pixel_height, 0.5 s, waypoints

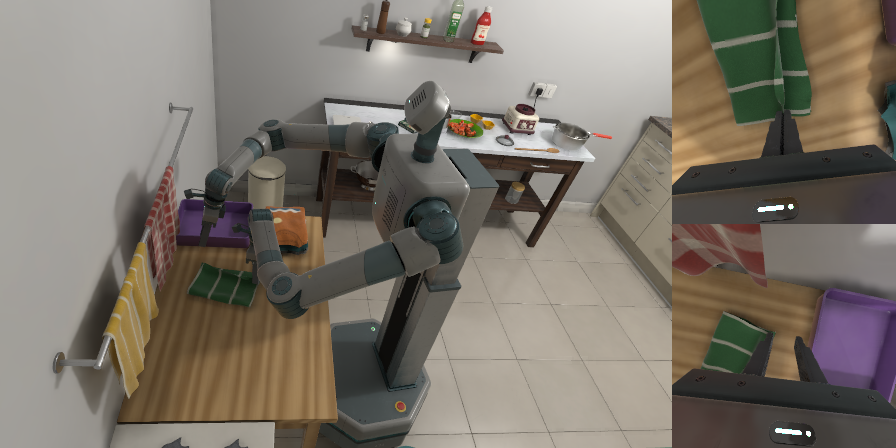R -326 1122 1162, -24 97 -3, -12 0 99, 40. L -123 1204 1065, -2 99 -11, 18 11 98, 2. Base. Camera 1238, 9 65 76, 99 -13 0

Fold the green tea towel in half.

R202238117 L256278032500499500518 B500500500
